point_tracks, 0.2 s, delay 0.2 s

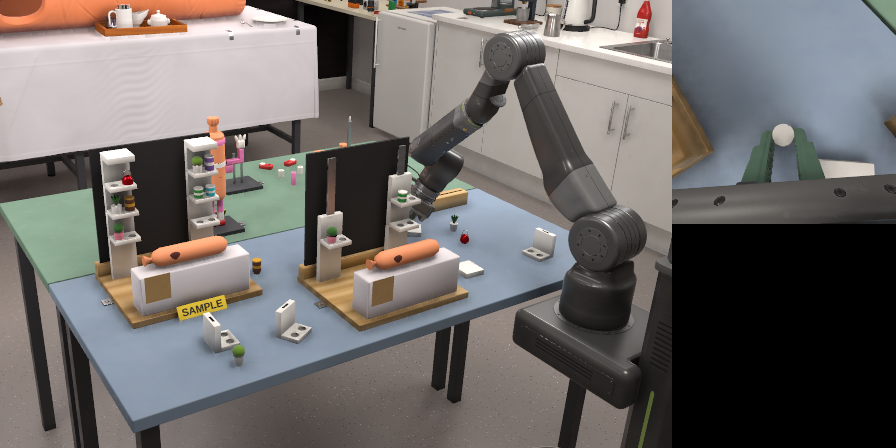R 156 21 2021, -53 78 32, -5 -41 91, 21. Base. Camera 1607, 3 -92 -40
0: (421.0, 194.4, 1.983)
1: (395.9, 234.2, 2.003)
2: (394.0, 227.8, 2.040)
base: (0.000, 0.000, 0.000)

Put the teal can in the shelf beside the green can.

0: (424.8, 182.0, 1.959)
1: (399.2, 222.0, 1.981)
2: (397.6, 216.3, 2.014)
